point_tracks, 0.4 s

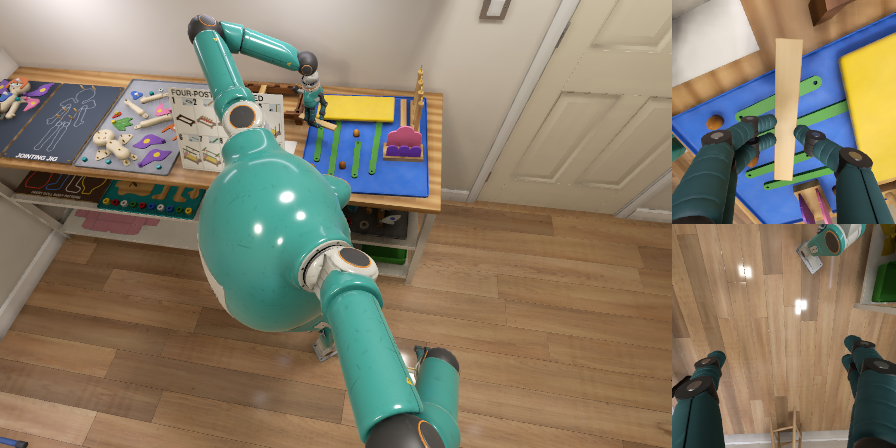R 215 394 869, 6 50 87, 15 -86 48, 126, tips 0 -75 146, 12 74 147, -12 74 147. L -65 -386 1281, 12 51 85, 54 -75 38, 18, tips 0 19 145, 12 -16 146, -12 -15 146. Base. Camera 1024, -5 -51 -86
0: (428.3, 372.8, 0.766)
1: (418.8, 410.9, 0.834)
2: (420.7, 348.5, 0.905)
3: (0.000, -0.075, 0.146)
4: (0.012, 0.074, 0.147)
5: (-0.012, 0.074, 0.147)
10: (311.9, 92.8, 1.179)
11: (320.3, 116.4, 1.288)
12: (314.7, 122.9, 1.274)
13: (0.000, 0.019, 0.145)
14: (0.012, -0.016, 0.146)
15: (-0.012, -0.015, 0.146)
base: (0.000, 0.000, 0.000)

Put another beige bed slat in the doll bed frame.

0: (428.3, 372.8, 0.766)
1: (418.9, 410.9, 0.834)
2: (420.7, 348.5, 0.905)
10: (288.2, 81.1, 1.225)
11: (299.2, 105.9, 1.330)
12: (294.4, 109.1, 1.325)
13: (0.000, -0.006, 0.133)
14: (0.012, 0.003, 0.138)
15: (-0.012, 0.005, 0.137)
